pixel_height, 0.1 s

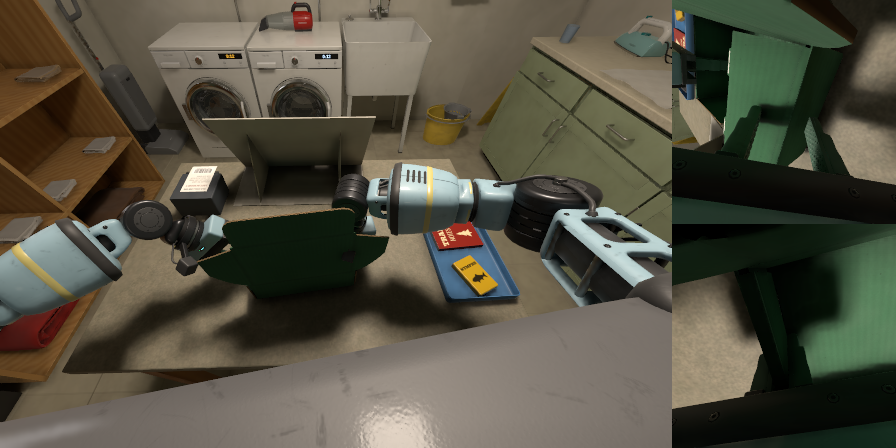R 31 554 340, 0 100 0, -99 0 -15, 9. L -200 497 304, 66 74 11, -73 67 -13, 50. Base. Head -10 52. Camera 576, 0 78 62, 100 0 0

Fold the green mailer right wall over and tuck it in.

R347254019500500500499 L254253077497500517499 B500500500 E501500
